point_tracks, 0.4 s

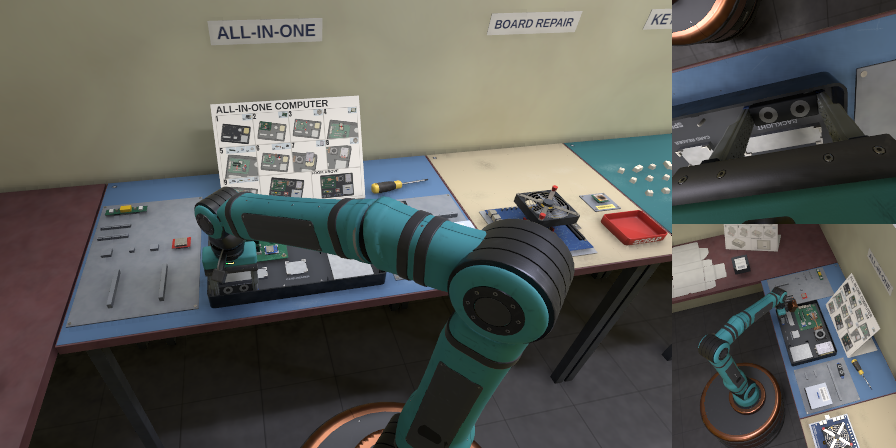R -231 148 985, -3 76 65, -98 11 -18, 76. Camera 786, 3 -76 -65
0: (228.1, 249.7, 0.906)
1: (255.9, 284.2, 0.993)
2: (213.5, 289.9, 0.976)

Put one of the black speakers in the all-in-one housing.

0: (227.3, 245.5, 0.899)
1: (258.4, 280.3, 0.986)
2: (209.5, 286.8, 0.967)
